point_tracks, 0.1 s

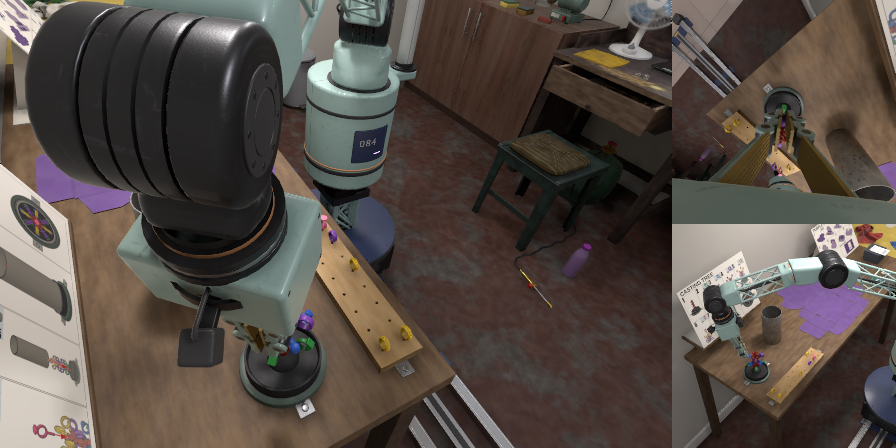R -81 132 473, -2 55 84, -96 -24 14, 7. Base. Camera 579, 8 -74 -67
0: (249.5, 294.0, 0.372)
1: (276.8, 338.2, 0.471)
2: (255.4, 331.8, 0.475)
base: (0.000, 0.000, 0.000)

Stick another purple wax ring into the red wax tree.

0: (250.1, 293.8, 0.375)
1: (274.9, 337.4, 0.473)
2: (258.9, 332.5, 0.476)
